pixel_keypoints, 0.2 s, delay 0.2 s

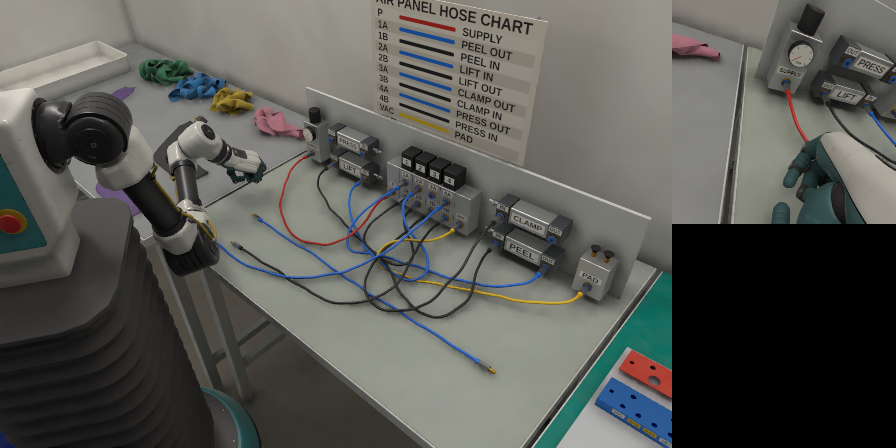R -243 -121 1472, 0 63 77, 94 -26 22, 6, tips 17 32 107, 18 63 108, 7 43 75, -10 40 66, -21 39 59. Base. Camera 854, -7 -77 -63

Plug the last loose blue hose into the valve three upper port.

R407387499406437499418432500t500500500i500500500m500501500l500500500 B443503458
